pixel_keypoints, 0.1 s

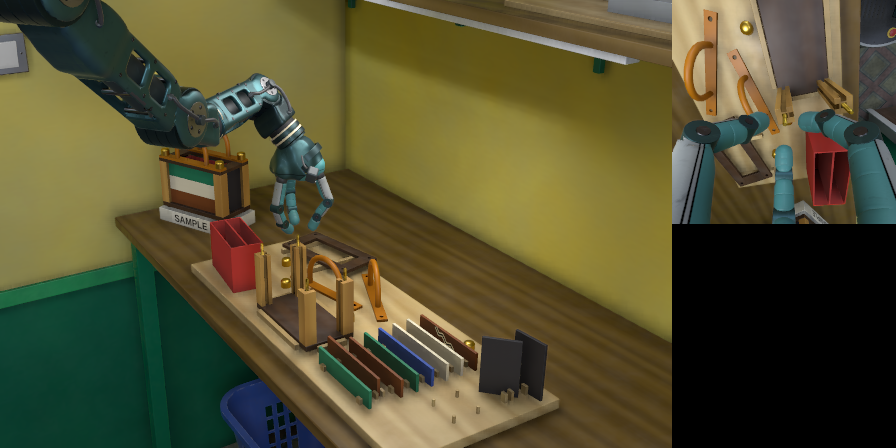R -69 -4 1620, 1 93 37, -98 -6 18, 33, tips 0 -25 152, 21 12 152, -22 12 153. Base. Camera 813, -1 -92 -39

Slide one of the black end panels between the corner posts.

R460398499477493499446490499t500500500i500500500m500500500
